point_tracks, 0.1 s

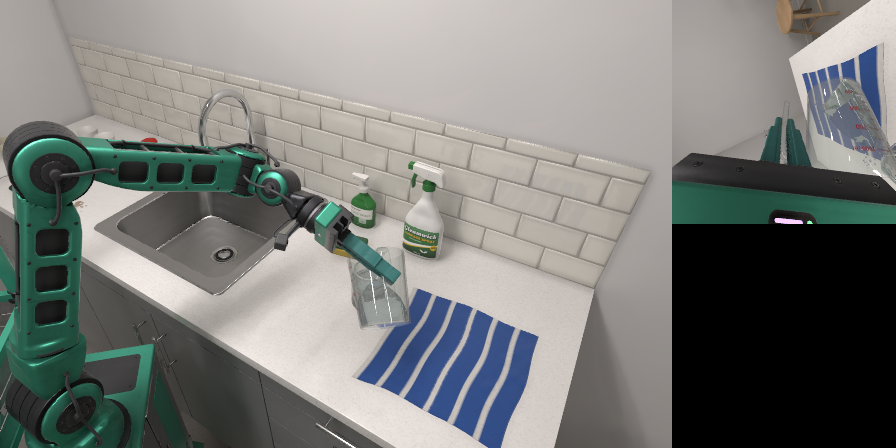R 102 95 805, 78 61 -16, -5 31 95, 9. Camera 1713, -2 -80 -60
0: (339.4, 234.7, 0.824)
1: (391.6, 273.2, 0.791)
2: (388.9, 276.3, 0.819)

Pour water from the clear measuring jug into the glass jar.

0: (341.7, 244.4, 0.802)
1: (393.5, 286.8, 0.786)
2: (391.3, 286.9, 0.806)
